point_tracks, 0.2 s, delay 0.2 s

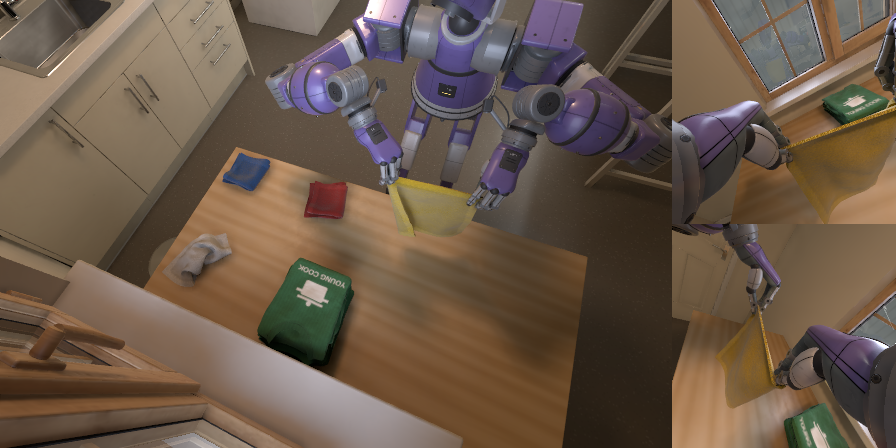R 130 -115 812, 22 61 76, 49 61 -63, 0, tips 15 43 124, 22 53 126, 3 51 126, -13 47 122. L 307 -52 765, -13 55 82, 38 -74 56, 0, tips 16 -41 124, 22 -51 126, 4 -46 125, -12 -47 122. Base. Camera 1816, -8 -44 -90
0: (384.6, 132.8, 0.721)
1: (387.7, 172.1, 0.818)
2: (392.7, 176.5, 0.805)
3: (0.015, 0.043, 0.124)
4: (0.022, 0.053, 0.126)
5: (0.003, 0.051, 0.126)
6: (-0.013, 0.047, 0.122)
10: (502.2, 161.8, 0.667)
11: (474.4, 196.6, 0.771)
12: (473.0, 202.9, 0.760)
13: (0.016, -0.041, 0.124)
14: (0.022, -0.051, 0.126)
15: (0.004, -0.046, 0.125)
16: (-0.012, -0.047, 0.122)
base: (0.000, 0.000, 0.000)

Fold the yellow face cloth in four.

0: (383.8, 133.0, 0.721)
1: (386.6, 172.2, 0.819)
2: (391.6, 176.6, 0.806)
3: (0.021, 0.087, 0.096)
4: (0.018, 0.023, 0.111)
5: (0.005, 0.036, 0.118)
10: (503.3, 162.4, 0.666)
11: (475.2, 197.2, 0.770)
12: (473.8, 203.5, 0.759)
13: (0.022, -0.084, 0.097)
14: (0.017, -0.022, 0.110)
15: (0.005, -0.034, 0.117)
